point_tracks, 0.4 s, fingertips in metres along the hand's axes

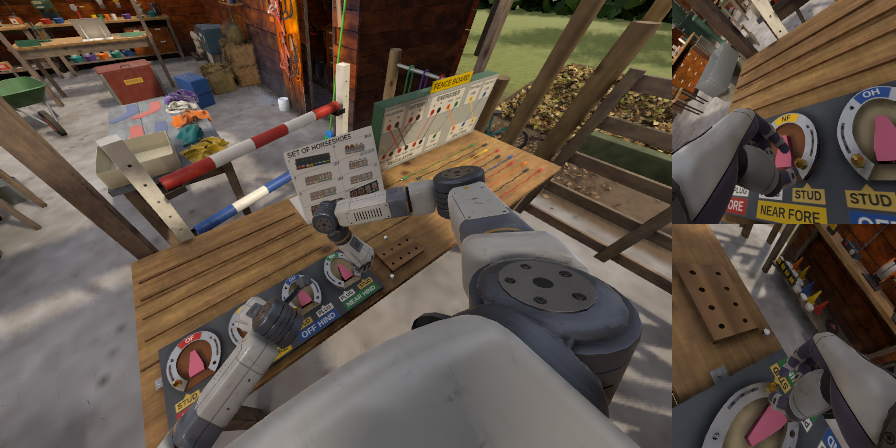R 76 134 735, 0 67 75, 91 32 -28, 12, tips 15 28 124, 15 65 126, 6 43 74, -10 40 66, -21 39 60. L -189 262 608, 0 67 74, 85 39 -35, 11, tips 15 -29 124, 15 -65 126, 6 -44 75, -10 -40 66, -21 -39 60. Base. Camera 1573, 0 -67 -75
0: (361.4, 241.7, 0.645)
1: (353.6, 262.0, 0.739)
2: (362.6, 265.6, 0.730)
3 thumb: (0.015, 0.028, 0.124)
4 index: (0.015, 0.065, 0.126)
5 middle: (0.006, 0.043, 0.074)
6 ring: (-0.010, 0.040, 0.066)
7 little: (-0.021, 0.039, 0.060)
10: (253.5, 301.6, 0.518)
11: (269.6, 322.7, 0.603)
12: (261.2, 316.6, 0.613)
13 thumb: (0.015, -0.029, 0.124)
14 index: (0.015, -0.065, 0.126)
15 middle: (0.006, -0.044, 0.075)
16 ring: (-0.010, -0.040, 0.066)
17 little: (-0.021, -0.039, 0.060)
base: (0.000, 0.000, 0.000)

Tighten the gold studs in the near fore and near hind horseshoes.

0: (361.2, 241.8, 0.644)
1: (353.4, 262.1, 0.738)
2: (362.5, 265.7, 0.729)
5 middle: (0.006, 0.044, 0.074)
6 ring: (-0.010, 0.040, 0.067)
7 little: (-0.021, 0.039, 0.059)
10: (255.8, 303.2, 0.525)
11: (271.5, 323.7, 0.609)
12: (263.2, 317.8, 0.620)
16 ring: (-0.010, -0.041, 0.067)
17 little: (-0.021, -0.039, 0.059)
